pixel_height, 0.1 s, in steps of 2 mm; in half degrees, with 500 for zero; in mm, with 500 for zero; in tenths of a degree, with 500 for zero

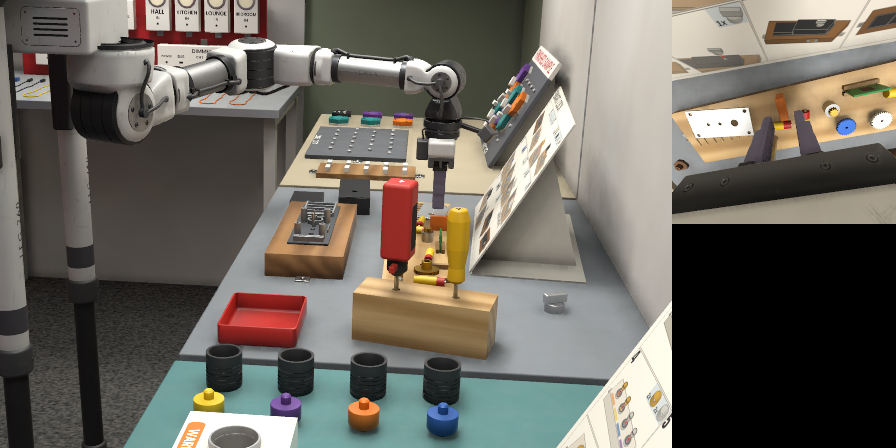R 201 470 1765, 0 100 1, -9 1 -100, 28. Base. Camera 1405, 1 28 96, 100 -2 0

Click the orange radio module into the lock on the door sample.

R438202465500500499500 B500500500
